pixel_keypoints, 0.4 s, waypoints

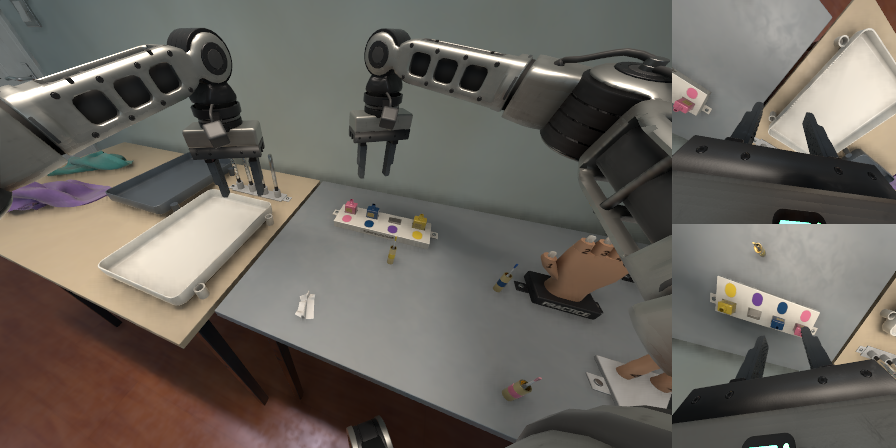R 84 -119 500, 0 76 65, -98 13 -15, 47. L -184 -69 442, 0 76 65, -99 7 -8, 56. Base. Head -16 41. Camera 407, 0 -76 -65

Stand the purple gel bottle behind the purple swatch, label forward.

R545332500552417499523421500 L387352502387448502427445502 B500500379 E500500
